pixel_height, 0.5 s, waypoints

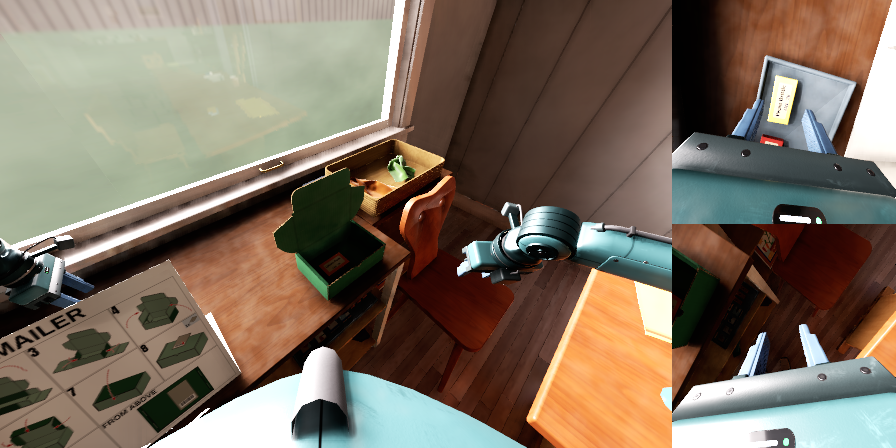R 305 431 317, 2 93 37, 100 0 -6, 43. L -608 519 307, 19 97 14, 57 0 -82, 54. Base. Camera 613, 0 67 74, 100 0 0

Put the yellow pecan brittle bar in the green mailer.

R473271182 L103312020500499500500 B500500500
